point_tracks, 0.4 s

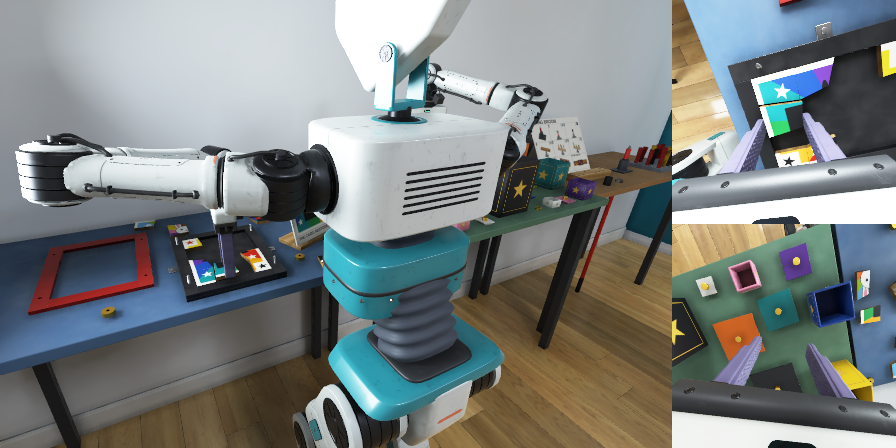R 279 -225 1217, -3 91 41, -100 0 -6, 74. L -264 100 885, -3 91 42, -38 -39 84, 62. Base. Camera 1323, 3 -91 -42
0: (422.7, 119.3, 1.167)
1: (431.9, 156.2, 1.220)
2: (404.3, 155.8, 1.214)
10: (222.0, 219.0, 0.835)
11: (225.0, 255.9, 0.920)
12: (229.5, 272.4, 0.851)
base: (0.000, 0.000, 0.000)

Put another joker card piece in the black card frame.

0: (422.7, 119.3, 1.167)
1: (431.9, 156.2, 1.220)
2: (404.3, 155.7, 1.214)
10: (221.0, 222.1, 0.835)
11: (224.2, 259.3, 0.917)
12: (228.3, 274.8, 0.853)
